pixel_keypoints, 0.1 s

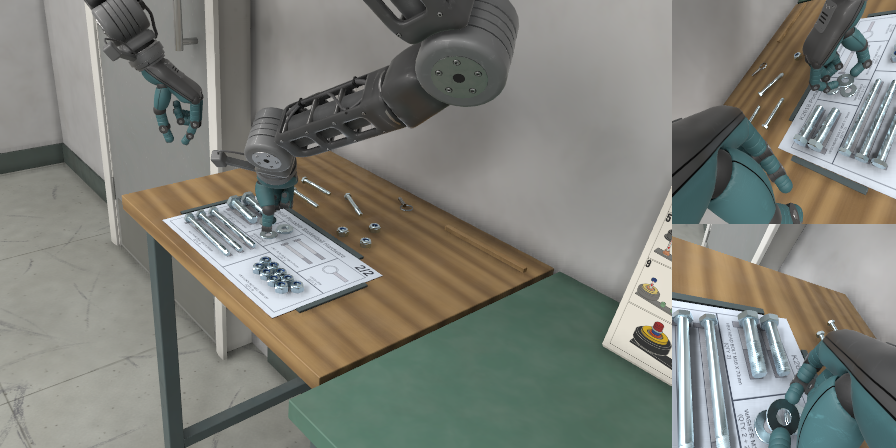R -115 1 1169, -6 89 46, 4 -46 89, 14, tips 17 26 107, 18 65 108, 7 44 64, -11 42 58. L -289 -159 1228, -15 88 45, -99 -10 -13, 4, tips 15 -33 124, 16 -61 126, 6 -44 74, -10 -40 66. Base. Camera 568, 5 -89 -46

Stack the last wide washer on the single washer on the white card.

R436408502433508508435500497t500502498i501496499m500500500r500500500 L345272500t500500500i500501500m500500500r500499499 B500500500
